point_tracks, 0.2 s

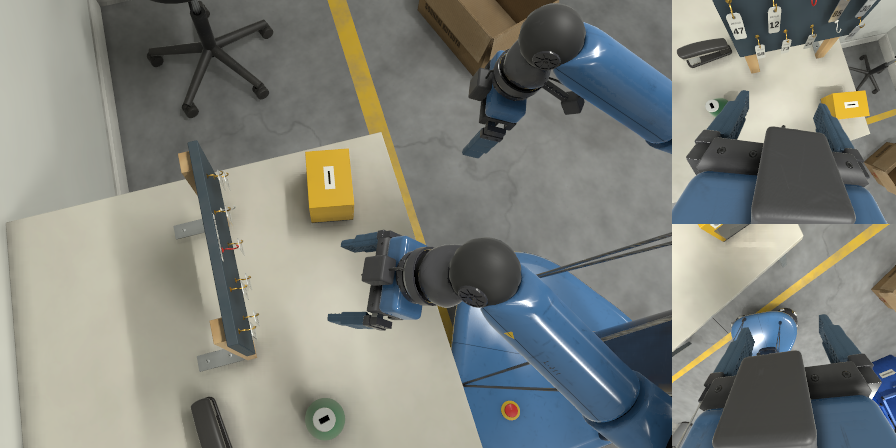R 224 -163 878, -16 28 95, 18 -93 31, 94. L 15 80 763, -65 13 75, 18 -93 31, 94. Base. Camera 999, -1 -31 -95
0: (510.8, 80.9, 0.764)
1: (472.3, 152.7, 0.860)
2: (479.3, 89.7, 0.895)
10: (411.7, 276.4, 0.673)
11: (353.1, 242.0, 0.780)
12: (339.0, 321.9, 0.745)
base: (0.000, 0.000, 0.000)

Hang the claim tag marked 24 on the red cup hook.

0: (509.6, 81.1, 0.764)
1: (471.5, 152.9, 0.860)
2: (478.6, 89.8, 0.896)
10: (422.8, 264.6, 0.681)
11: (359.7, 229.4, 0.783)
12: (345.4, 308.3, 0.749)
